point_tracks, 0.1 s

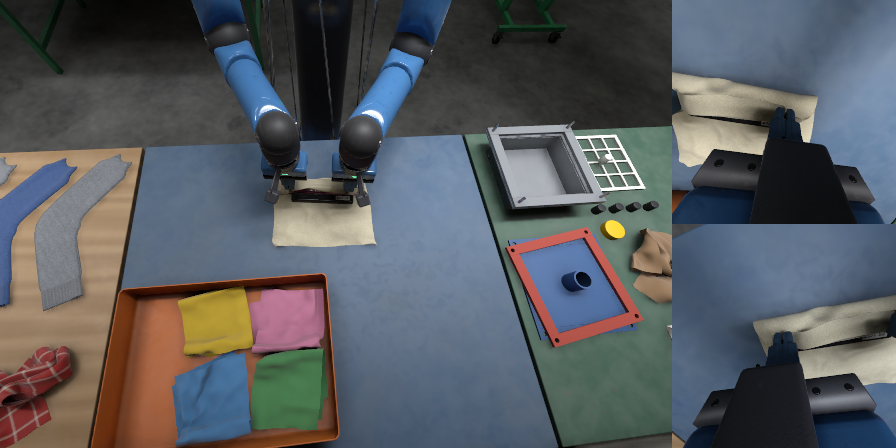R -116 -102 751, -5 27 96, 100 4 5, 2. L 33 -98 758, -5 26 96, 100 4 5, 3. Base. Camera 704, 6 -39 -92
0: (283.0, 159.4, 0.636)
1: (284.0, 181.8, 0.751)
2: (292.8, 182.1, 0.752)
10: (353.6, 162.4, 0.643)
11: (352.7, 184.4, 0.759)
12: (343.6, 184.0, 0.758)
base: (0.000, 0.000, 0.000)

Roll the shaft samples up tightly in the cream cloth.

0: (283.3, 161.5, 0.638)
1: (284.7, 183.2, 0.753)
2: (292.7, 183.5, 0.754)
10: (353.3, 164.3, 0.645)
11: (353.1, 185.8, 0.762)
12: (342.9, 185.4, 0.760)
